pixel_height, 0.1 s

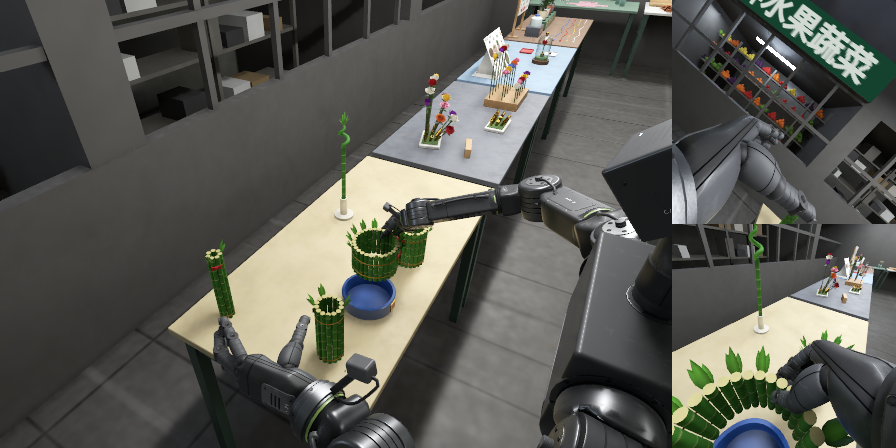R 135 805 1048, -55 83 9, 29 9 95, 8, tips 11 29 104, 19 50 107, 3 49 106, -11 45 100, -23 63 92. L -94 417 359, -16 7 99, 98 10 15, 81, tips 13 10 103, 18 -89 104, 3 -89 105, -11 -90 102, -24 -88 86. Base. Camera 1022, -1 59 81, 100 1 0

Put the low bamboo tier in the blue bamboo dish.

R381248172497516501492t501530485i499493498m501491497r502490494l501500500 L264324605500500500500 B500500500
